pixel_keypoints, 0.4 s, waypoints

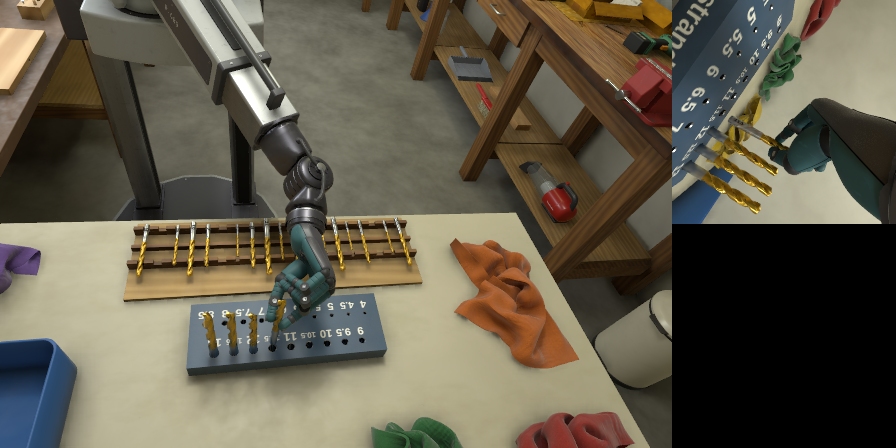R -80 133 580, -60 67 -44, 79 56 -23, 0, tips 21 37 123, 22 58 122, 6 29 74, -9 26 81, -17 28 71. Base. Camera 1468, 15 -64 -75

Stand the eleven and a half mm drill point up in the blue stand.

R490553506434635507444647506t500511496i499490497m500500500r500500500l500500500 B500500500
